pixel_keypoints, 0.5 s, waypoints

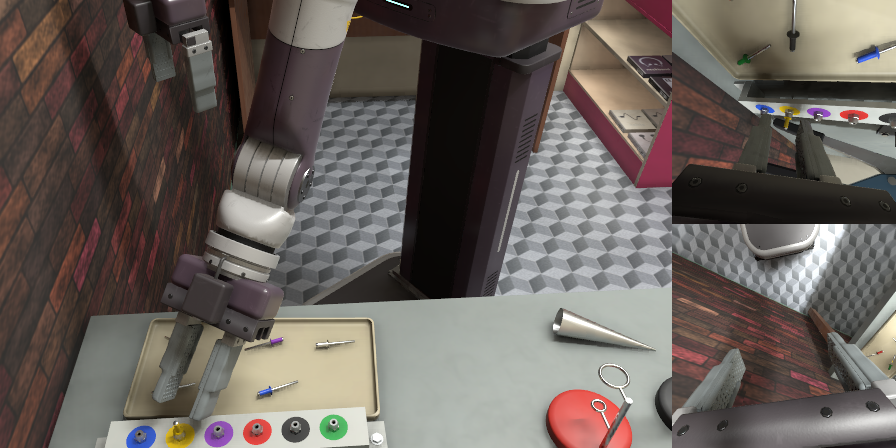R -192 -175 740, 0 76 65, 64 50 -59, 94. L -139 159 547, -36 93 -4, 91 34 -25, 30. Camera 542, 0 -76 -65

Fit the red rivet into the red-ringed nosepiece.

R329147500326267500370316500 L385552476372724563322706520
